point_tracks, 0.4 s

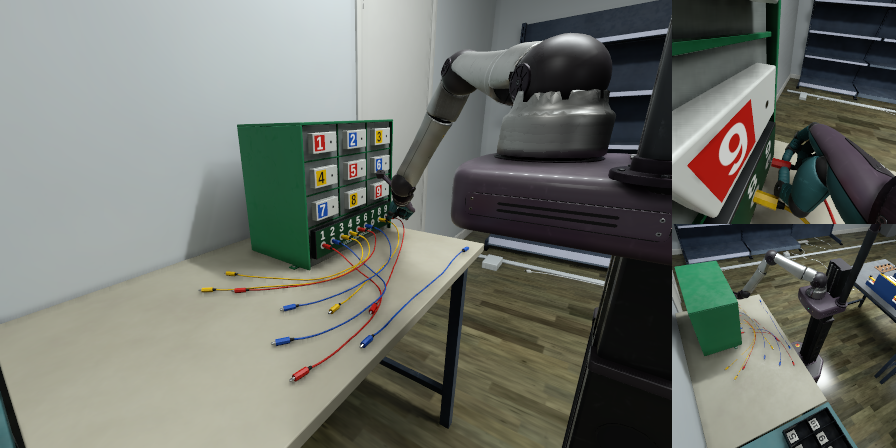R 208 -17 1215, -34 71 61, 67 -27 69, 1, tips 16 36 105, 18 57 108, 7 45 64, -10 43 56, -22 42 51. Base. Camera 418, -3 -95 -31
0: (404.7, 194.1, 1.142)
1: (388.3, 219.2, 1.208)
2: (391.3, 217.8, 1.222)
3: (0.016, 0.036, 0.105)
4: (0.018, 0.057, 0.108)
5: (0.007, 0.045, 0.064)
6: (-0.010, 0.043, 0.056)
7: (-0.022, 0.042, 0.051)
base: (0.000, 0.000, 0.000)

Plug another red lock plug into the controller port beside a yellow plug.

0: (399.6, 193.3, 1.150)
1: (383.7, 218.2, 1.216)
2: (386.7, 216.8, 1.230)
3: (0.022, 0.056, 0.092)
4: (0.023, 0.037, 0.093)
5: (0.007, 0.045, 0.063)
7: (-0.021, 0.041, 0.051)
base: (0.000, 0.000, -0.001)
